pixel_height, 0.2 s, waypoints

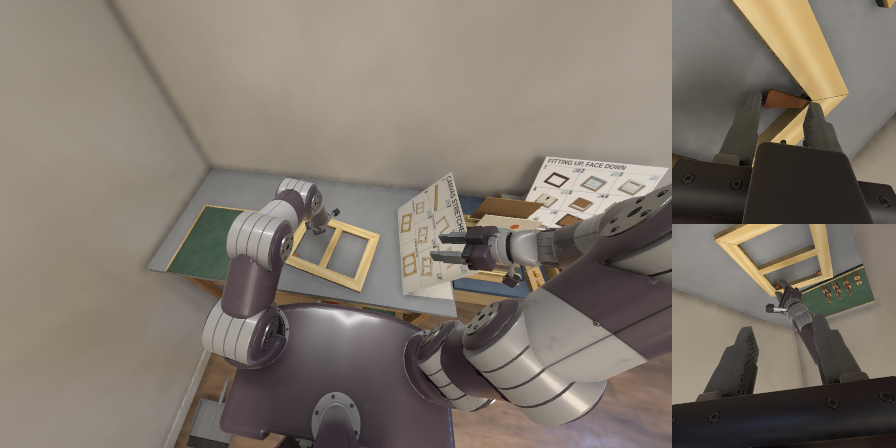R 272 516 275, -58 72 39, -57 -1 -82, 52. L -97 848 566, -17 87 47, -30 -50 81, 42. Base. Camera 881, 0 83 56, 100 0 0

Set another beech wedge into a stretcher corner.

R440246366 L314224029500501500500 B500500500
